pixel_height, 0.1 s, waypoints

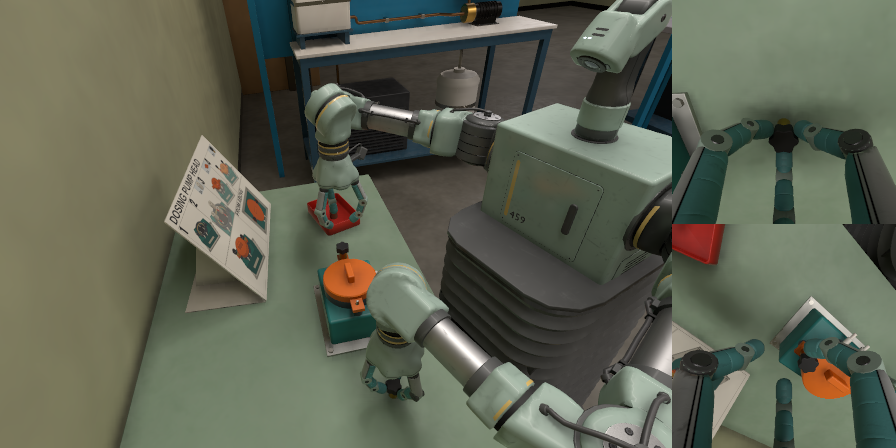R -27 478 662, 0 100 0, 35 0 -94, 46, tips 0 -31 147, 27 15 147, -27 16 147. L 60 631 350, 0 100 0, 62 0 -78, 25, tips 0 20 147, 18 -10 147, -18 -10 147. Base. Camera 669, -4 60 80, 100 7 0

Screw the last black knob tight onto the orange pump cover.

R335192213500499499498t500501499i500500500m500500500 L393372073500500500485t500497499i496503498m504502498 B500501500
